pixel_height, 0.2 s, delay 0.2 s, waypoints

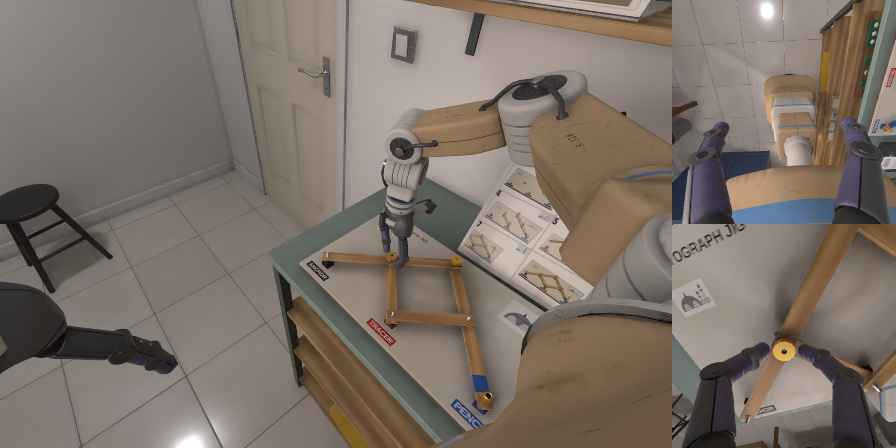R 130 573 522, 0 100 0, 30 0 -95, 33, tips 0 -25 146, 0 24 146. L -211 288 87, 0 100 -1, 76 0 65, 126, tips 0 75 146, 0 -74 147. Base. Head -40 42. Camera 638, 0 67 74, 100 0 0

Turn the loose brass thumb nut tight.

R390254065500405500492t500504500i500495500 L065420350501500500500 B500500500 E504501
